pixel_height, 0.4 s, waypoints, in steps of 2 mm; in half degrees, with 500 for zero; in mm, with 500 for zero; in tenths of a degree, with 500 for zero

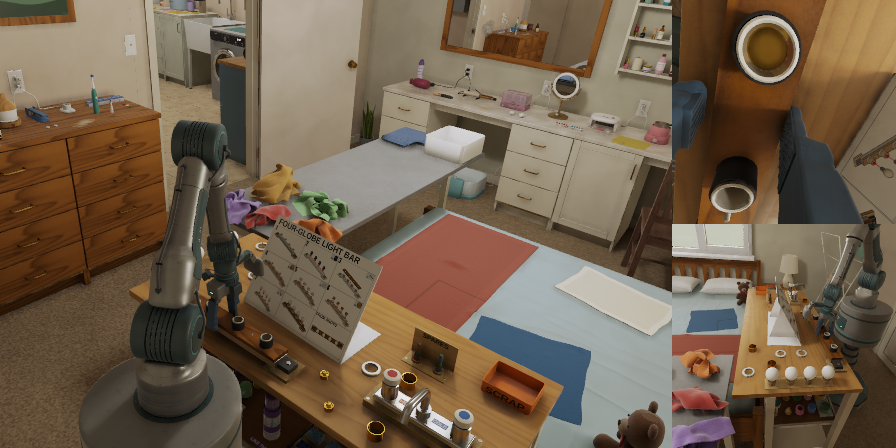R -239 1017 1317, 8 99 10, 61 -12 78, 66. Base. Camera 1863, 3 46 89, 100 -7 0

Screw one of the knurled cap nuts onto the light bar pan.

R232301447500499500500 B500500500
